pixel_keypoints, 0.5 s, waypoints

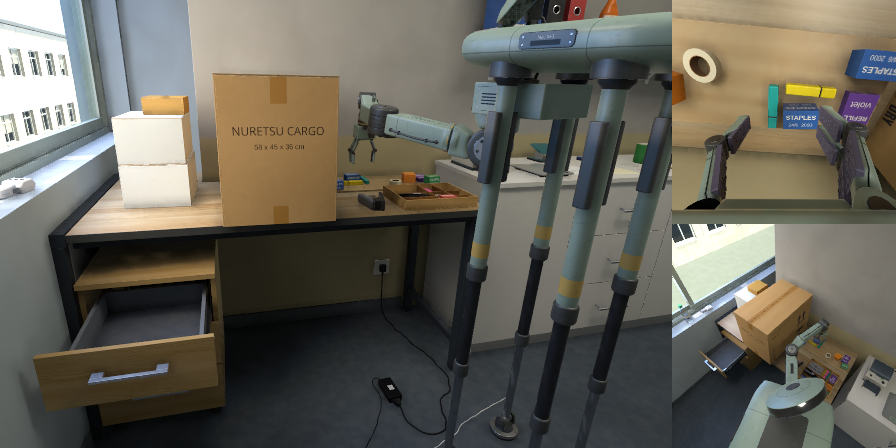R 114 -279 1807, -5 90 42, -95 9 -31, 84. Base. Camera 1194, 2 -94 -33

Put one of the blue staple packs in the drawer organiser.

R517368515526407515504409515
